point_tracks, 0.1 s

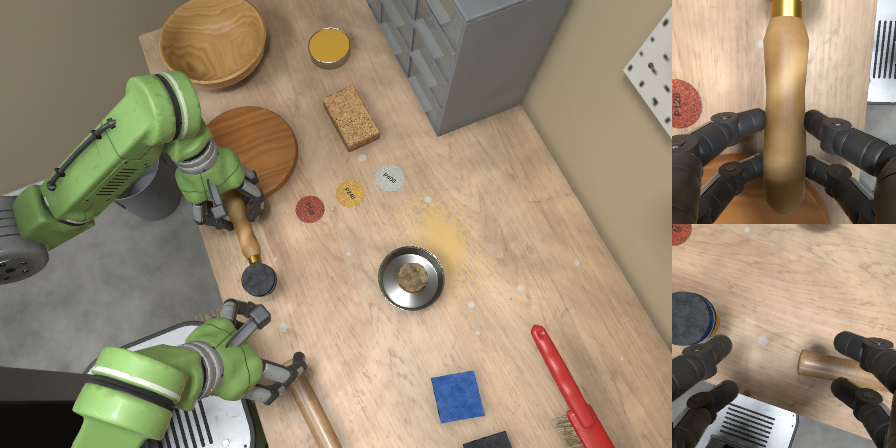R -91 161 686, 36 4 93, 66 69 -29, 69, tips 18 -43 146, 18 42 147, -18 42 147, -18 -42 146. L -160 -21 825, 18 47 86, -92 38 -1, 22, tips 18 19 146, 18 -19 146, -18 -18 146, -18 20 145. Camera 823, -7 -32 -94
0: (216.2, 361.3, 0.574)
1: (247.1, 318.1, 0.699)
2: (288.3, 368.1, 0.674)
3: (0.018, -0.043, 0.146)
4: (0.018, 0.042, 0.147)
5: (-0.018, 0.042, 0.147)
6: (-0.018, -0.042, 0.146)
10: (206.4, 168.6, 0.721)
11: (223.9, 215.1, 0.824)
12: (248.0, 205.2, 0.825)
13: (0.018, 0.019, 0.146)
14: (0.018, -0.019, 0.146)
15: (-0.018, -0.018, 0.146)
16: (-0.018, 0.020, 0.145)

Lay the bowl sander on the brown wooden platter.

0: (216.0, 361.0, 0.574)
1: (246.9, 317.8, 0.699)
2: (288.2, 368.0, 0.674)
3: (0.018, -0.042, 0.146)
10: (203.6, 136.6, 0.738)
11: (225.5, 184.4, 0.841)
12: (240.6, 178.2, 0.841)
13: (0.018, -0.006, 0.134)
14: (0.018, 0.017, 0.127)
15: (-0.018, 0.018, 0.126)
16: (-0.018, -0.013, 0.129)
